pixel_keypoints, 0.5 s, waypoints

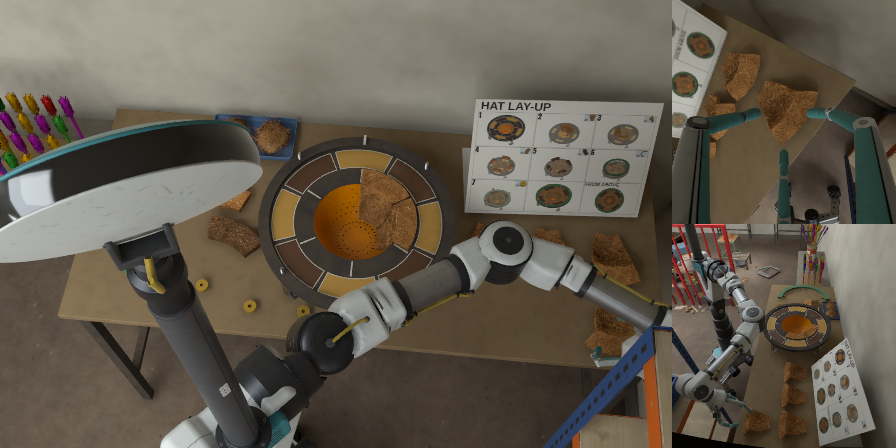R 613 251 1743, 7 -5 100, -4 100 5, 79, tips 0 -46 200, 40 23 199, -40 23 200. Base. Camera 1748, -2 -47 -88

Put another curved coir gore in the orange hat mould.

R800693501786640500782712501t500500500i500500500m500500500 B500500500
